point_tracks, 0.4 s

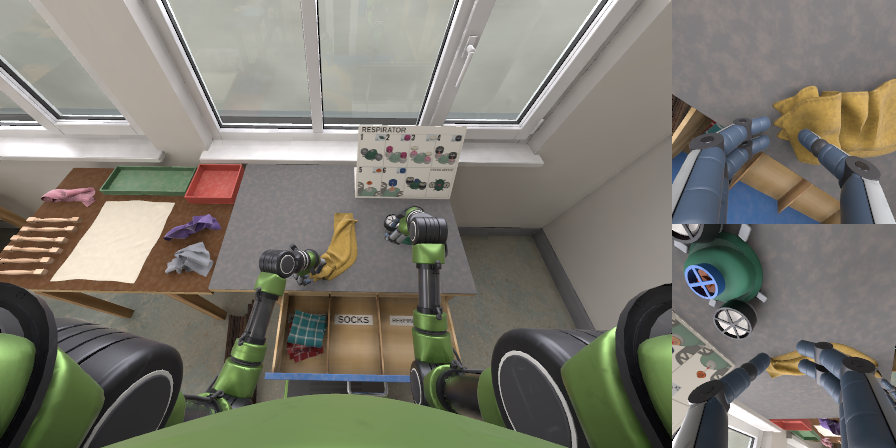R 195 23 827, -27 29 92, -37 85 -38, 29, tips 0 -24 145, 12 22 147, -12 23 147. L -84 180 847, 6 50 86, 81 -52 25, 30, tips 0 24 145, 12 -23 146, -12 -23 147. Base. Head 0 57. Camera 1601, 0 -54 -84
0: (410.8, 219.1, 0.717)
1: (393.4, 223.6, 0.837)
2: (389.4, 235.7, 0.818)
3: (0.000, -0.024, 0.145)
4: (0.012, 0.022, 0.147)
5: (-0.012, 0.023, 0.147)
10: (305.7, 261.4, 0.744)
11: (317.2, 269.6, 0.853)
12: (305.4, 277.8, 0.841)
13: (0.000, 0.024, 0.145)
14: (0.012, -0.023, 0.146)
15: (-0.012, -0.023, 0.147)
base: (0.000, 0.000, 0.000)
head: (0.002, 0.999)

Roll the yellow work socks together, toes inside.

0: (410.8, 219.1, 0.717)
1: (393.4, 223.5, 0.837)
2: (389.4, 235.8, 0.818)
10: (302.9, 263.9, 0.746)
11: (314.7, 271.8, 0.856)
12: (302.8, 280.0, 0.843)
15: (-0.012, -0.023, 0.146)
